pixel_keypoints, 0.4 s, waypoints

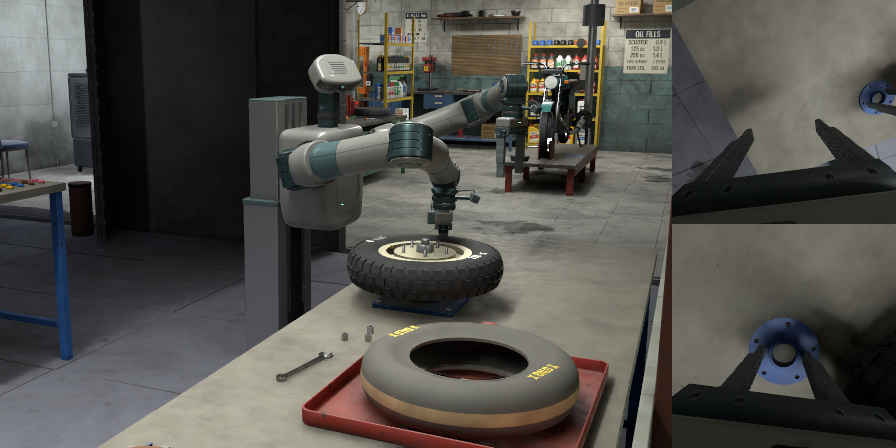R 300 119 2278, 0 98 21, -14 20 -97, 70. L 537 -163 2500, -1 98 19, -62 15 -77, 114. Base. Camera 1354, 0 -98 -20

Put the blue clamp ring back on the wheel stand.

R606499500605557495604566505 L673362501661423500681418500 B500500500
